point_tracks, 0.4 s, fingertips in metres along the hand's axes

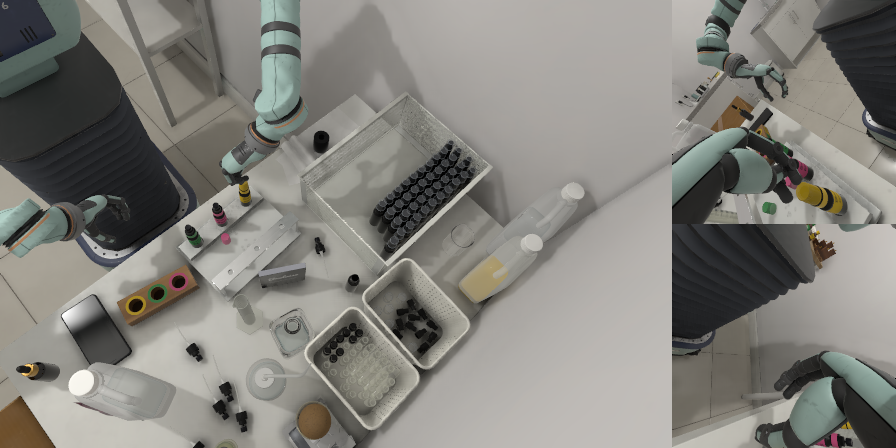R -437 6 862, 20 48 85, 19 -87 45, 38, tips 13 14 105, 20 64 106, 5 65 105. L -196 -94 885, -9 39 92, 82 -50 29, 0, tips 14 -55 98, 20 -38 101, 5 -30 98. Base. Camera 928, 9 -38 -92
0: (72.0, 193.2, 0.760)
1: (109.3, 238.9, 0.849)
2: (121.4, 213.4, 0.876)
3 thumb: (0.013, 0.014, 0.105)
4 index: (0.020, 0.064, 0.106)
5 middle: (0.005, 0.065, 0.105)
10: (231.6, 144.3, 0.775)
11: (243.4, 174.6, 0.888)
12: (234.8, 179.2, 0.882)
13 thumb: (0.014, -0.055, 0.098)
14 index: (0.020, -0.038, 0.101)
15 middle: (0.005, -0.030, 0.098)
base: (0.000, 0.000, 0.000)

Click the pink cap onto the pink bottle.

0: (72.2, 193.3, 0.761)
1: (109.4, 239.0, 0.850)
2: (121.5, 213.5, 0.876)
10: (231.5, 144.4, 0.773)
11: (243.4, 174.7, 0.886)
12: (234.7, 179.3, 0.881)
13 thumb: (0.011, -0.039, 0.104)
14 index: (0.022, -0.043, 0.103)
15 middle: (0.003, -0.040, 0.103)
